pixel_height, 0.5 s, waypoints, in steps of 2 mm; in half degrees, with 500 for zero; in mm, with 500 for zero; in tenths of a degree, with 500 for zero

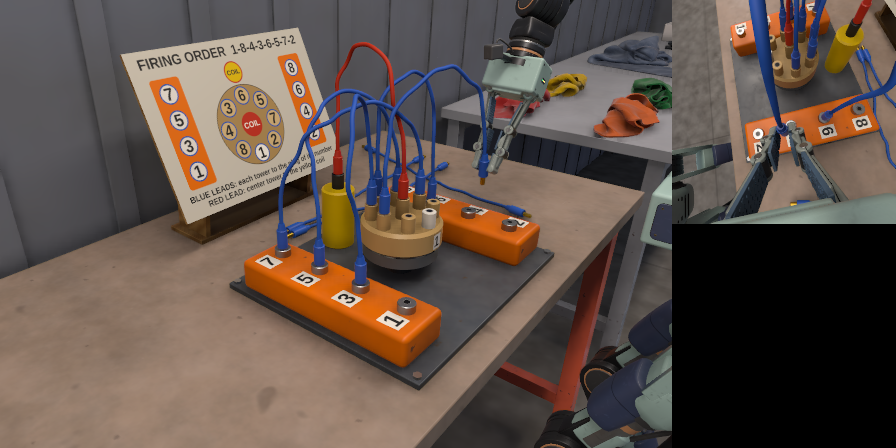R 267 344 938, -31 89 -34, -76 -2 65, 16. Base. Camera 1311, 0 45 89, 100 0 0

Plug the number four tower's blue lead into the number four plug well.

R474180463489500505484 B500500500
